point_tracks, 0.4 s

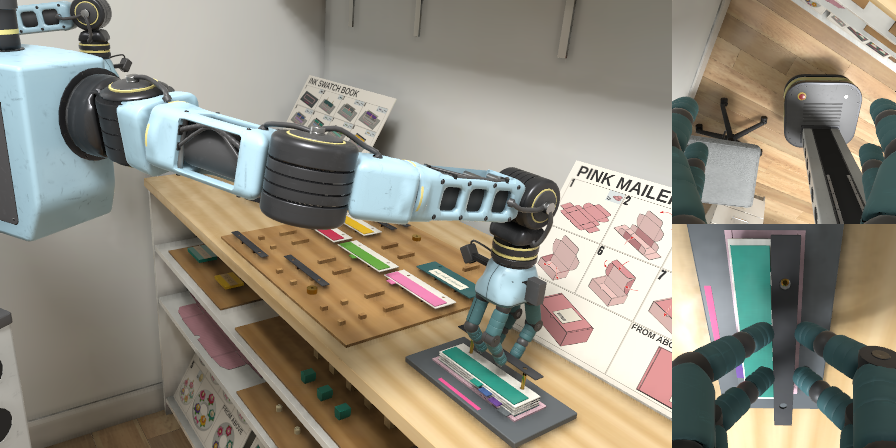R 228 172 882, -5 93 36, 84 -16 52, 13, tips 19 -14 131, 19 15 131, -19 14 131, -19 -15 131. L -492 -212 1326, -4 93 36, 88 20 -43, 112, tips 19 66 131, 19 -66 131, -19 -66 131, -19 66 131. Base. Camera 538, 4 -93 -36
0: (510.7, 268.4, 0.839)
1: (489.8, 349.1, 0.874)
2: (506.3, 342.9, 0.891)
3: (0.019, -0.014, 0.131)
4: (0.019, 0.015, 0.131)
5: (-0.019, 0.014, 0.131)
6: (-0.019, -0.015, 0.131)
10: (95.3, 63.6, 1.283)
11: (123.9, 126.3, 1.298)
12: (78.9, 117.8, 1.354)
13: (0.019, 0.066, 0.131)
14: (0.019, -0.066, 0.131)
15: (-0.019, -0.066, 0.131)
16: (-0.019, 0.066, 0.131)
base: (0.000, 0.000, 0.000)

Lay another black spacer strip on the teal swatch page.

0: (510.4, 272.2, 0.841)
1: (492.9, 351.4, 0.879)
2: (503.0, 347.6, 0.890)
3: (0.019, -0.011, 0.130)
4: (0.019, 0.010, 0.129)
5: (-0.019, 0.011, 0.130)
6: (-0.019, -0.012, 0.130)
10: (95.2, 63.6, 1.283)
11: (123.9, 126.2, 1.298)
12: (78.9, 117.9, 1.355)
